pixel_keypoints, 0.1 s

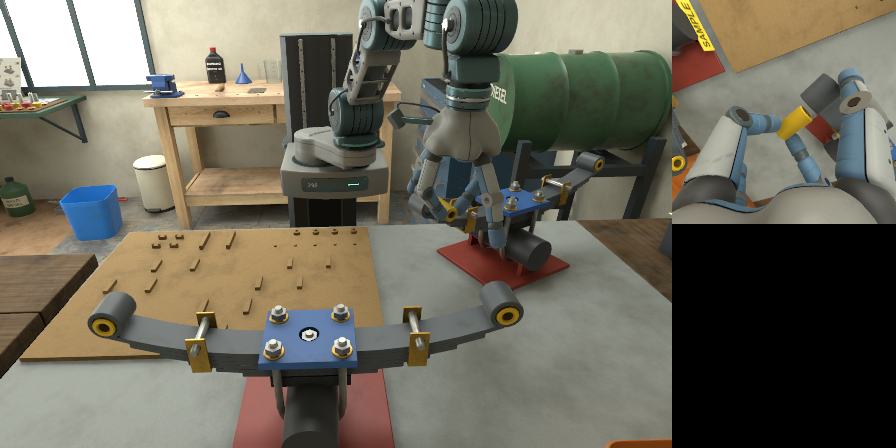R 180 -23 648, 0 87 49, 90 -22 39, 15, tips 0 -18 154, 98 0 156, 0 16 154, -98 0 156. Base. Camera 487, -2 -89 -46

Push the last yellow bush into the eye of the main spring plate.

R625361495609476500620472491t500526483i500500500m500462469r500500499 B500500500
